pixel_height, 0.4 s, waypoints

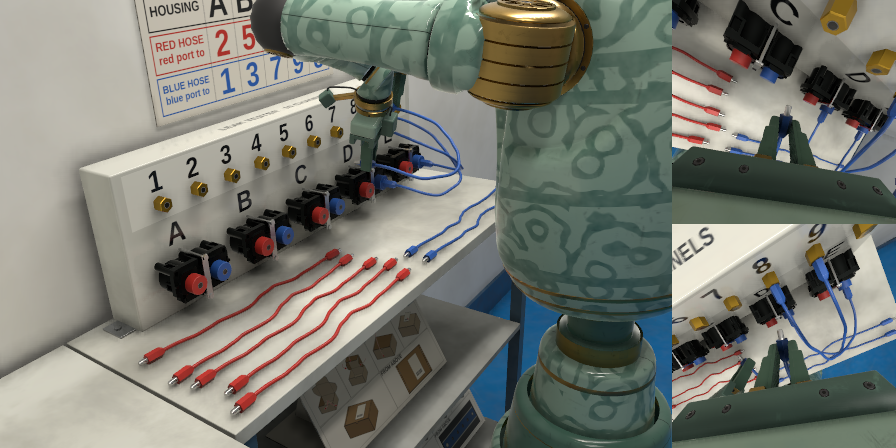R 92 295 1283, -16 97 16, 78 3 62, 13. L 39 383 1184, -8 94 34, 37 -29 88, 15. Base. Camera 554, -3 40 92, 100 6 0

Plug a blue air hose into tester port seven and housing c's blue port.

R358120231503473499487 L360199097506526497485 B500500500
